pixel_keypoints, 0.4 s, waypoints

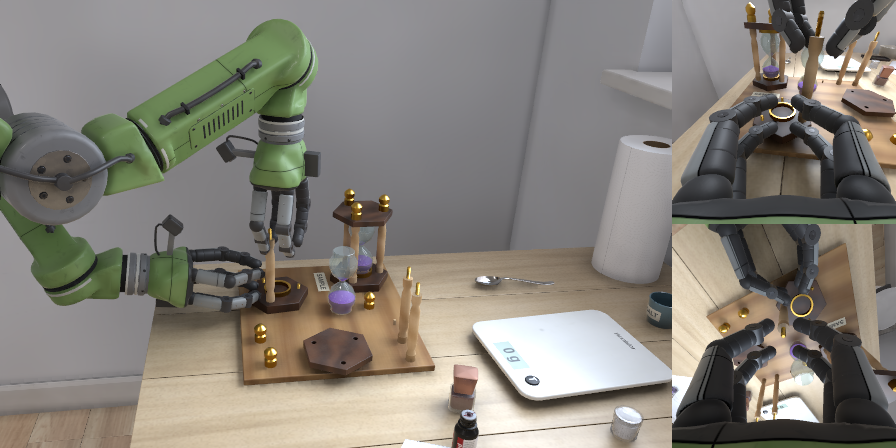R -77 24 873, -4 91 41, 24 -39 89, 20, tips 18 -18 147, 18 18 147, -18 18 147, -18 -18 147. L -126 83 925, 94 8 32, 27 39 -88, 13, tips 18 15 146, 18 -15 146, -18 -15 147, -18 15 146. Base. Camera 506, 4 -91 -41

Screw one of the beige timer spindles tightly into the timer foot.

R444396518451523520437509512t500501500i500500500m500499499r500500500 L332580506416597505412579509i500499501m500498501r500501500 B500500500
